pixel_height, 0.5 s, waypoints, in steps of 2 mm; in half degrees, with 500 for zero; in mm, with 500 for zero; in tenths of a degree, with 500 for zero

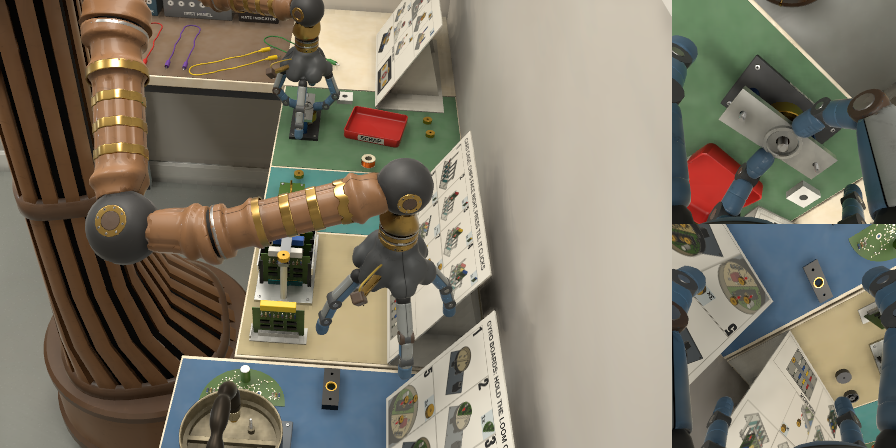R 129 960 832, 0 100 0, -21 0 98, 195, tips 0 -110 179, 109 0 179, 0 109 179, -109 0 179. L -29 1119 1685, 0 100 0, -99 0 11, 34, tips 0 25 162, 116 0 177, 0 -29 161, -128 0 172. Base. Camera 1973, 3 67 74, 100 -5 0

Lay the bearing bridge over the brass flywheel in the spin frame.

R386316506500500500500 L304107427500500500506t500503500i500500500m500496501r501500501 B500501500
